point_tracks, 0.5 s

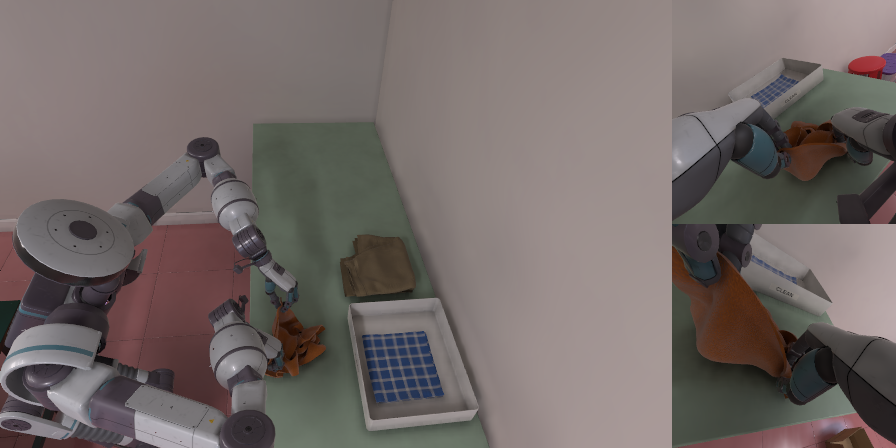R -223 454 1458, -6 72 69, 94 27 -20, 1, tips 23 52 150, 30 73 153, 6 72 152. L -187 271 1474, -11 83 55, -97 -20 11, 0, tips 22 -53 151, 30 -72 155, 6 -69 154. Base. Camera 1371, 6 -72 -69
0: (265.9, 340.6, 1.375)
1: (264.7, 359.1, 1.460)
2: (270.4, 361.1, 1.456)
3: (0.023, 0.052, 0.150)
4: (0.030, 0.073, 0.153)
5: (0.006, 0.072, 0.152)
10: (280.5, 276.7, 1.409)
11: (276.2, 303.4, 1.476)
12: (281.9, 304.7, 1.473)
13: (0.022, -0.053, 0.151)
14: (0.030, -0.072, 0.155)
15: (0.006, -0.069, 0.154)
base: (0.000, 0.000, 0.000)

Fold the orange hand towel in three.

0: (266.6, 340.7, 1.372)
1: (265.4, 359.2, 1.457)
2: (271.0, 361.3, 1.453)
3: (0.024, 0.066, 0.144)
4: (0.029, 0.058, 0.149)
5: (0.006, 0.066, 0.151)
10: (280.5, 276.6, 1.408)
11: (276.2, 303.3, 1.475)
12: (281.9, 304.6, 1.473)
13: (0.024, -0.070, 0.144)
14: (0.029, -0.057, 0.148)
15: (0.006, -0.064, 0.151)
